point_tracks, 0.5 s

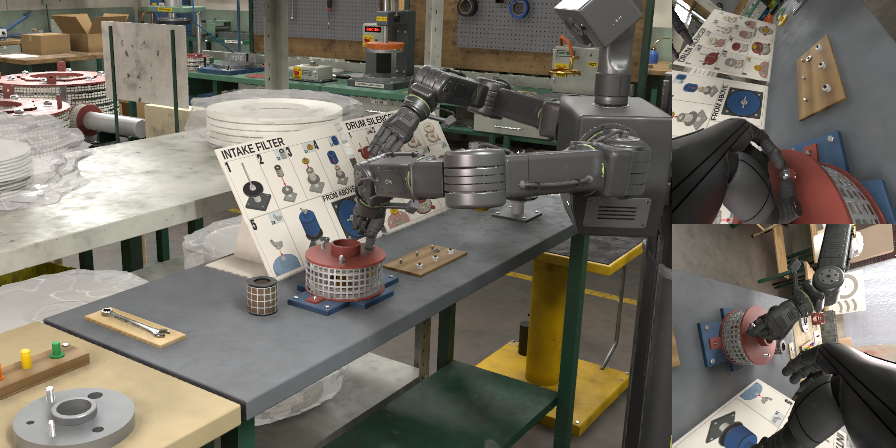R 106 -139 1849, -53 76 37, -27 27 -93, 72, tips 13 -3 104, 18 82 105, 4 81 105, -11 82 102, -23 82 89. L 66 50 1718, -19 94 30, -12 28 -95, 6, tips 14 -27 90, 15 -54 91, 5 -38 53, -8 -35 47, -18 -35 42. Base. Camera 614, 1 -96 -28
0: (415.2, 113.8, 1.805)
1: (388.6, 154.7, 1.892)
2: (379.3, 163.2, 1.807)
3: (0.013, -0.003, 0.104)
4: (0.018, 0.082, 0.105)
5: (0.004, 0.081, 0.105)
6: (-0.011, 0.082, 0.102)
7: (-0.023, 0.082, 0.089)
10: (380.5, 191.5, 1.682)
11: (367.5, 250.1, 1.705)
12: (368.6, 246.2, 1.730)
13: (0.014, -0.027, 0.090)
14: (0.015, -0.054, 0.091)
15: (0.005, -0.038, 0.053)
16: (-0.008, -0.035, 0.047)
17: (-0.018, -0.035, 0.042)
base: (0.000, 0.000, 0.000)

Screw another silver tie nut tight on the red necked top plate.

3: (0.013, -0.004, 0.104)
4: (0.018, 0.082, 0.104)
5: (0.004, 0.082, 0.105)
6: (-0.010, 0.081, 0.102)
10: (379.6, 190.7, 1.692)
11: (372.2, 251.0, 1.703)
12: (365.5, 247.1, 1.728)
13: (0.014, -0.025, 0.090)
14: (0.015, -0.055, 0.091)
15: (0.005, -0.037, 0.061)
16: (-0.008, -0.034, 0.052)
17: (-0.018, -0.033, 0.046)
